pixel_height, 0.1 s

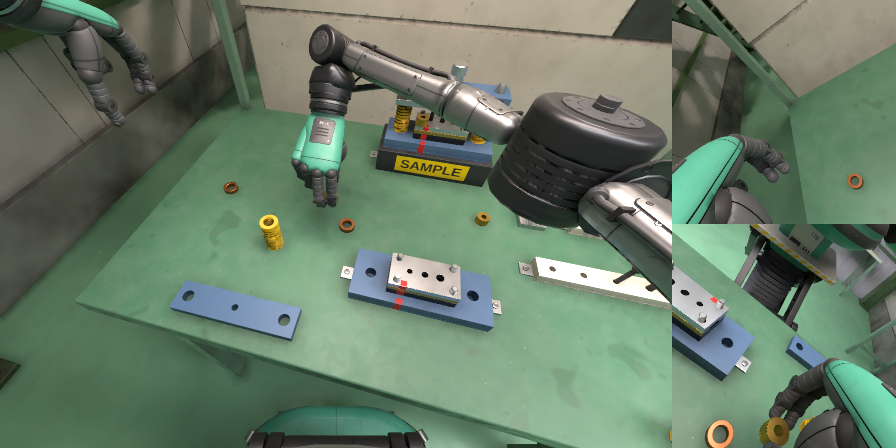R -11 366 356, 0 100 1, -24 1 -97, 18, tips 16 28 124, 24 62 125, 7 60 125, -10 43 56, -22 42 51. L -286 200 379, -1 100 -1, 0 -1 -100, 71, tips 15 -4 124, 24 -89 125, 6 -89 125, -10 -40 66, -21 -39 59. Base. Head 0 44. Camera 460, 0 79 62, 100 0 0

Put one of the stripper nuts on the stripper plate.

R319200099500467500485t501516496i499492497m499493497r500500500l500500500 L130098260500500500499t500500500i500500500m500500500r500500500l500500499 B500500500
